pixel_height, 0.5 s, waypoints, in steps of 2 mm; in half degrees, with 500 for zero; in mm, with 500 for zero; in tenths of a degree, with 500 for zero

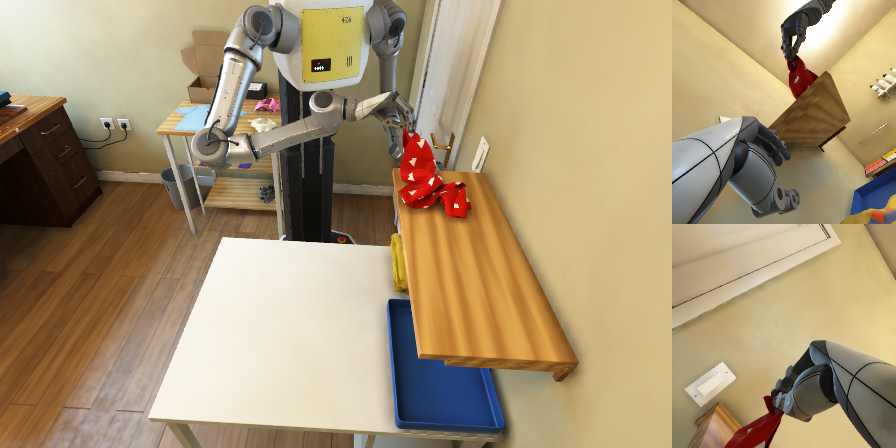R 212 421 890, 78 55 -29, 59 -80 10, 0, tips 18 45 134, 25 54 136, 6 51 136, -11 47 129. L 356 690 976, 18 40 -90, -7 91 40, 42, tips 14 -22 134, 25 -80 135, 7 -80 136, -11 -81 131. Base. Camera 1697, 2 65 76, 100 -4 0

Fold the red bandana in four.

R414115660523512496500t505538478i493475487m499487492r500500500 L433190503500500500500t500500500i500500500 B500500500
